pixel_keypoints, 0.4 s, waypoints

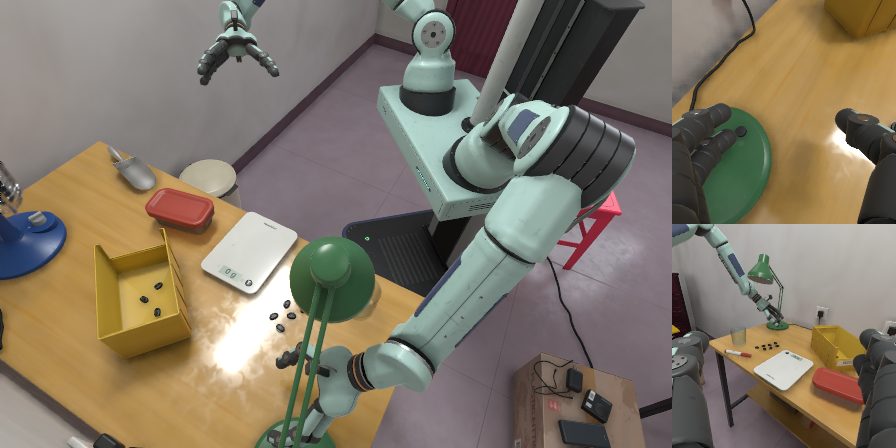R -255 -398 990, 18 82 -55, -98 11 -16, 152, tips 0 -92 177, 15 90 178, -15 90 178. L -99 329 717, -77 44 47, -7 -78 62, 109, tips 0 66 177, 15 -65 178, -15 -65 178. Camera 1590, 7 -62 -78

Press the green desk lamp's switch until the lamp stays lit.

R401235500 L483740537439710535437819534t500500500i500500500m500500500
